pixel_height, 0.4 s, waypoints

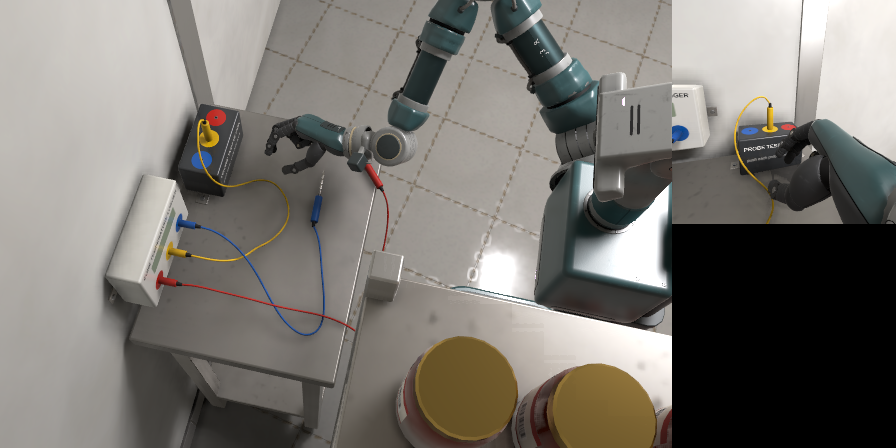R -67 1117 637, -69 69 -22, -62 -40 68, 30, tips 15 24 125, 24 69 125, 6 69 125, -10 41 66, -21 39 59. Base. Camera 1211, 3 91 41, 100 -3 0

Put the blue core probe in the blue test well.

R296169077526468464501t500500500i500500501m500501500r500500500l500500499 B500500499
